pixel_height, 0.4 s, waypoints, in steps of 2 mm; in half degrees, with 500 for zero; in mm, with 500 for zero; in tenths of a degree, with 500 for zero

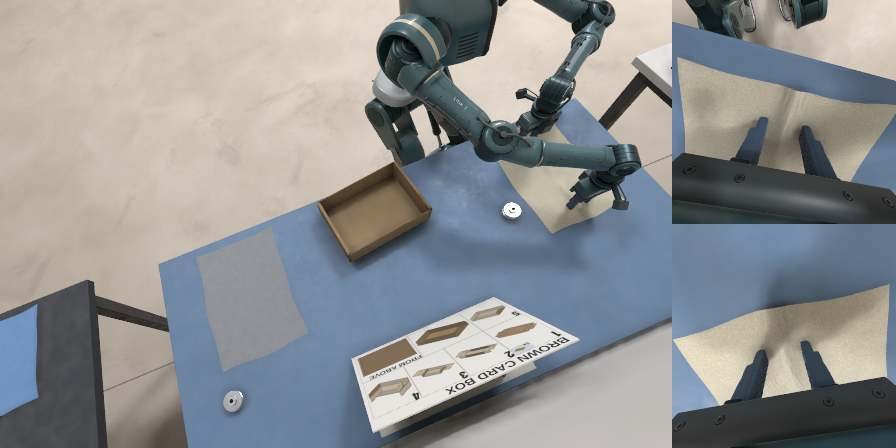R 606 982 490, 0 100 -1, -93 0 -37, 42. L 511 982 728, 0 100 0, 93 0 37, 41. Base. Camera 1776, -10 90 42, 99 11 0

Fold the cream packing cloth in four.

R577201395500501501494 L525138396501501501496 B500500500
